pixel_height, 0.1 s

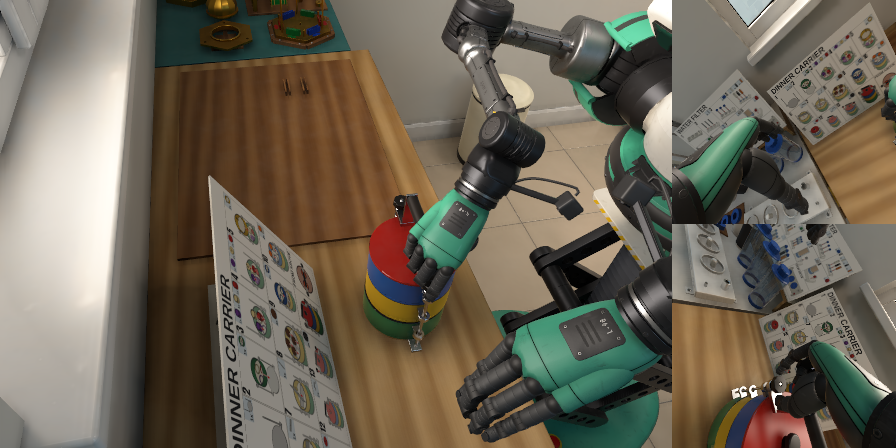R 152 613 451, -13 99 9, -59 0 -81, 15, tips 7 26 125, 23 68 126, 7 44 70, -9 40 63, -22 39 57. L 195 487 232, 0 100 0, 98 0 18, 96, tips 15 12 123, 21 -106 124, 4 -106 125, -13 -107 122, -28 -104 102. Base. Camera 802, 2 74 67, 100 -2 0

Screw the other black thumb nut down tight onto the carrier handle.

R432280189500500500488t492509499i508492499m500500500r500500499l500500500 L525386315 B500500500
